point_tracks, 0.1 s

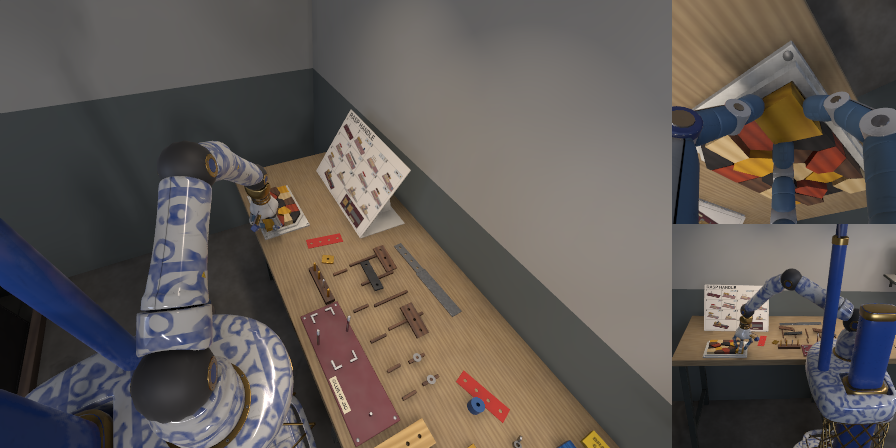R -235 -4 1077, -1 51 86, -77 -55 32, 34, tips 0 -25 146, 21 12 146, -22 12 146. Base. Camera 842, 4 -68 -74
0: (262.2, 202.6, 0.974)
1: (274.0, 226.2, 1.069)
2: (263.3, 217.8, 1.086)
3: (0.000, -0.025, 0.146)
4: (0.021, 0.012, 0.146)
5: (-0.022, 0.012, 0.146)
base: (0.000, 0.000, 0.000)

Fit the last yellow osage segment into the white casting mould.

0: (262.4, 202.7, 0.976)
1: (272.9, 225.4, 1.072)
2: (264.7, 219.0, 1.085)
3: (0.000, -0.026, 0.145)
